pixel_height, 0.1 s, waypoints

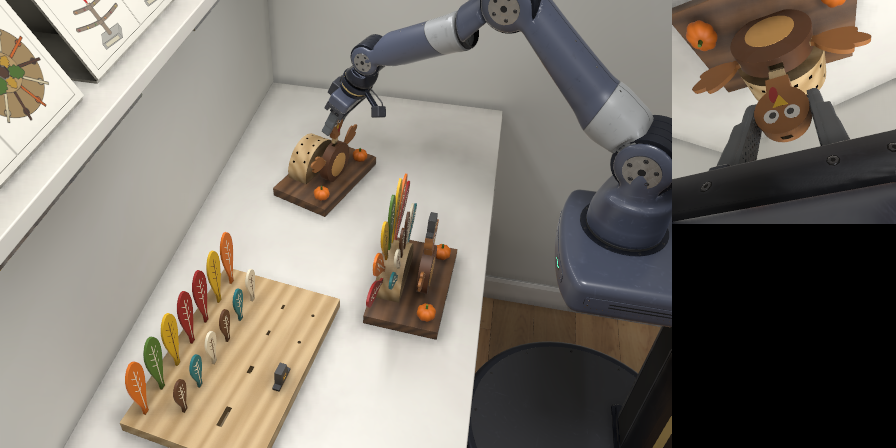R -8 920 1340, -36 91 22, -53 -1 -85, 45. Base. Camera 1096, 0 68 74, 100 0 0

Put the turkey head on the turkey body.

R333124173500500500490 B500499500
